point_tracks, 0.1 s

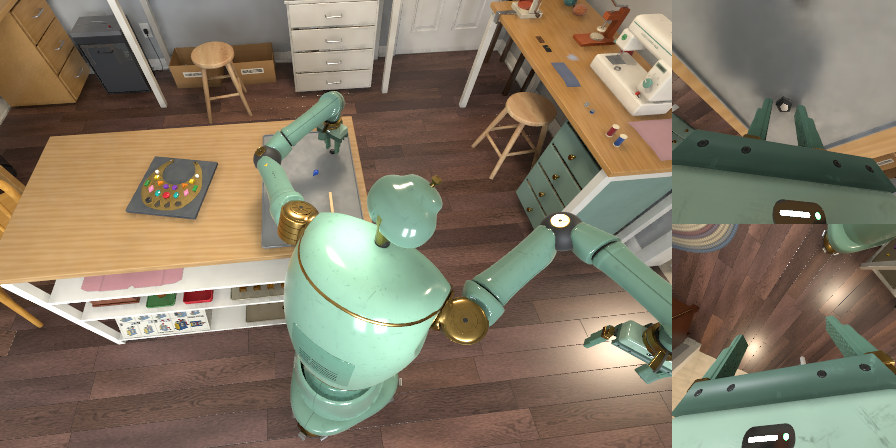R 631 300 781, -1 55 84, -83 -47 30, 110. L -13 -297 1359, 1 53 85, -80 -51 32, 32. Base. Camera 1009, 0 -54 -84
0: (658.4, 343.2, 0.681)
1: (648.4, 374.6, 0.762)
2: (586.1, 340.3, 0.801)
10: (331.1, 123.0, 1.257)
11: (326.2, 143.9, 1.367)
12: (336.9, 149.8, 1.351)
base: (0.000, 0.000, 0.000)

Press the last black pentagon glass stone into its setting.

0: (658.4, 343.3, 0.681)
1: (648.3, 374.7, 0.762)
2: (586.1, 340.4, 0.801)
10: (331.1, 124.7, 1.264)
11: (326.3, 145.4, 1.374)
12: (336.9, 151.2, 1.357)
